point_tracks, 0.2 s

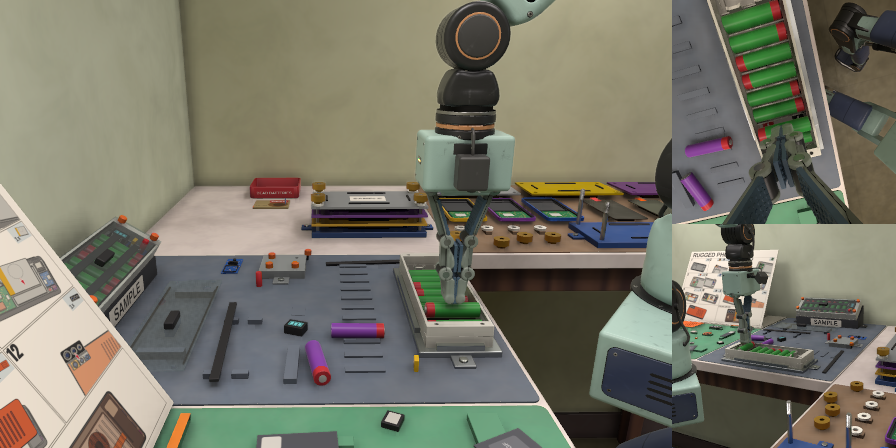R 141 74 629, 0 95 30, 100 -1 1, 0. Base. Camera 1146, 0 -95 -30
0: (459.4, 186.9, 0.593)
1: (444.2, 284.7, 0.629)
2: (460.8, 284.6, 0.629)
base: (0.000, 0.000, 0.000)

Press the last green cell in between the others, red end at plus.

0: (459.3, 187.1, 0.594)
1: (444.0, 284.9, 0.629)
2: (460.9, 284.7, 0.630)
